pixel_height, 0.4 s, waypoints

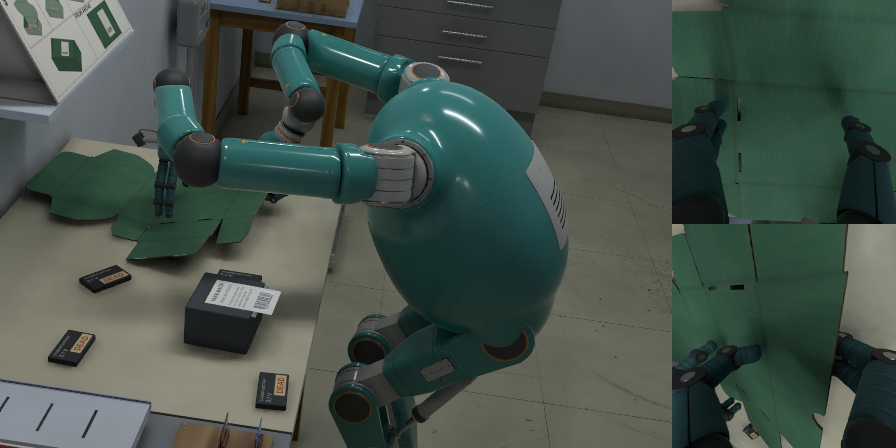R -79 932 1897, -43 90 8, 88 44 -17, 44, tips 0 -31 129, 12 30 131, -12 30 131. L -233 924 1822, 6 100 -2, 17 1 99, 126, tips 0 75 145, 12 -72 147, -12 -74 147. Base. Camera 972, 5 46 88, 99 -11 0

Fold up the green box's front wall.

R248186046500500500499t500500501i500500500m500500500 L180214013502500507500t500500500i500498499 B500500500
